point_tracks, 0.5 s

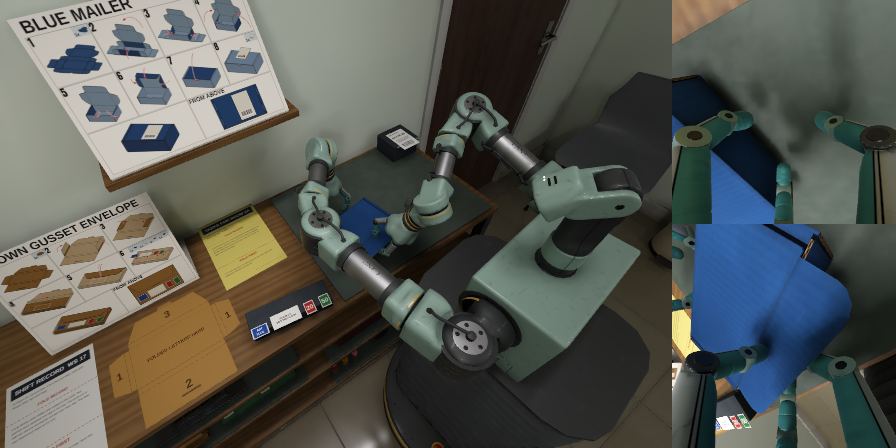R 137 58 964, -40 42 81, 61 78 -10, 19, tips 0 -28 143, 8 6 141, -10 12 142. L -18 -47 1088, 10 66 74, -65 -52 55, 75, tips 0 45 146, 39 -23 146, -39 -23 146. Base. Camera 862, -6 -63 -77
0: (403.8, 225.8, 0.866)
1: (376.6, 237.2, 0.966)
2: (384.8, 247.6, 0.962)
3: (0.000, -0.028, 0.143)
4: (0.008, 0.006, 0.141)
5: (-0.010, 0.012, 0.142)
10: (325.3, 182.4, 0.999)
11: (320.8, 202.4, 1.114)
12: (338.8, 216.3, 1.062)
13: (0.000, 0.045, 0.146)
14: (0.039, -0.023, 0.146)
15: (-0.039, -0.023, 0.146)
base: (0.000, 0.000, 0.000)

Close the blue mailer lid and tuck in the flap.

0: (403.0, 225.3, 0.869)
1: (375.9, 236.9, 0.969)
2: (385.6, 248.9, 0.963)
3: (0.000, -0.029, 0.145)
4: (0.014, 0.008, 0.144)
5: (-0.015, 0.008, 0.144)
10: (325.6, 182.3, 0.996)
11: (321.0, 202.3, 1.111)
12: (339.1, 216.3, 1.060)
13: (0.000, 0.046, 0.146)
14: (0.039, -0.022, 0.146)
